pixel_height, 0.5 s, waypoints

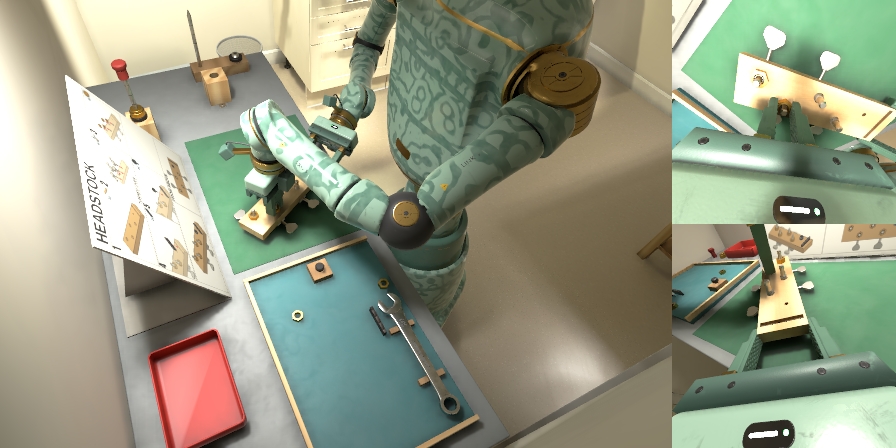R -22 726 726, -50 34 -79, -84 0 54, 63. L -97 699 582, 0 100 -1, 44 1 90, 18. Base. Camera 751, 4 79 61, 100 -5 0

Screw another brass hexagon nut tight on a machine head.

R312166024500500500490 L273204051501534499482 B500500500
